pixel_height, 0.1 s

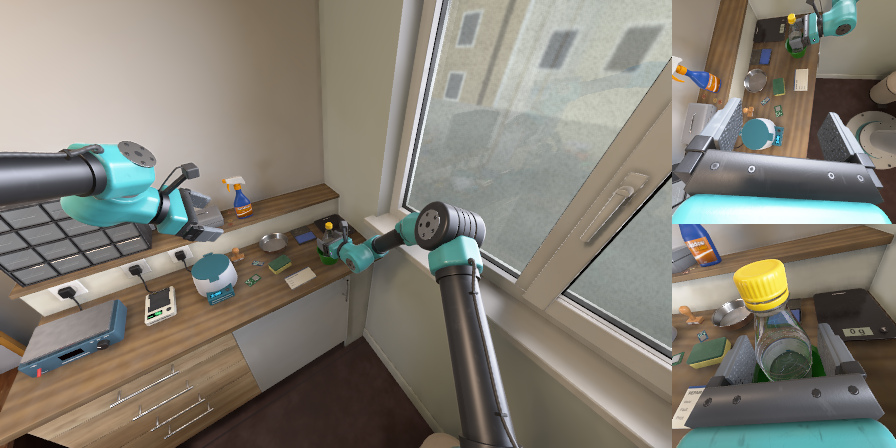R -32 626 743, -60 18 78, 79 -1 61, 76. L -309 319 459, 45 66 61, 50 38 -78, 94. Camera 735, 0 59 81, 100 0 0

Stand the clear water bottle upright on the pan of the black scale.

R327238109500500500497
